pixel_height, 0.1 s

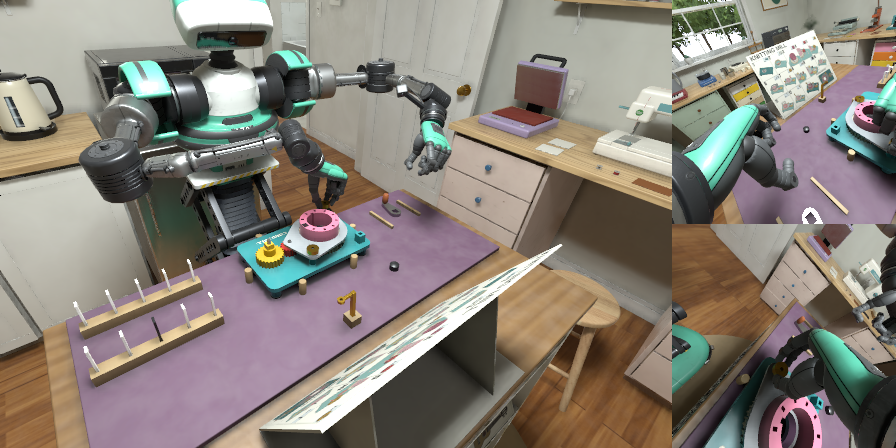R -10 457 752, 1 100 -1, 69 0 72, 18, tips 15 31 124, 24 63 125, 6 64 125, -10 43 56, -22 42 51. L 205 380 771, -37 88 -30, -22 23 95, 30, tips 15 -16 107, 16 -78 108, 6 -43 74, -10 -40 66, -21 -39 60. Base. Camera 558, 2 57 82, 100 -4 0

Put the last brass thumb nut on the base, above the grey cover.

R323202098500500500485t502518494i499493498m500490495r500500500l500500500 L412173178500500500499t500500500i500500500m500500500r500500499l500500500 B500500500
